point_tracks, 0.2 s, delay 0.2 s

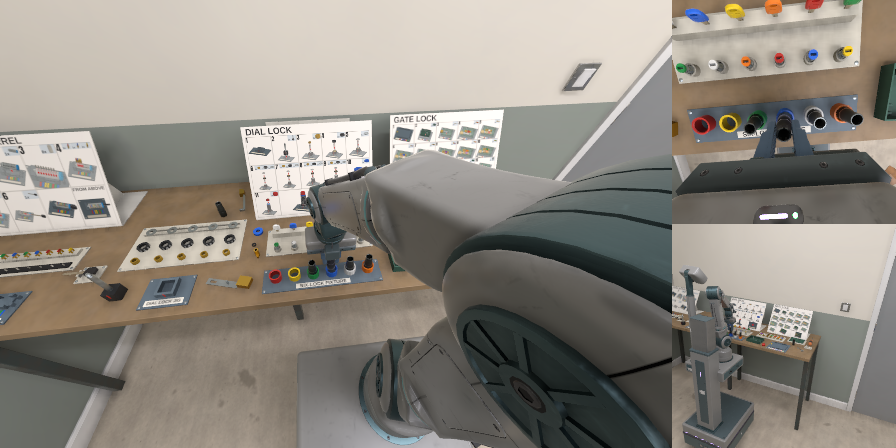R -14 90 588, -2 58 81, 99 -9 8, 21. Base. Head -7 46. Camera 563, 0 -69 -72
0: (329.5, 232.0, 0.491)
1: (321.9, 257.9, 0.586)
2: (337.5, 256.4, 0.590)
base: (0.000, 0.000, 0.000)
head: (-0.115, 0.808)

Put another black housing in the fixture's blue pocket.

0: (330.0, 233.7, 0.496)
1: (324.2, 258.9, 0.592)
2: (335.9, 257.7, 0.595)
head: (-0.114, 0.808)
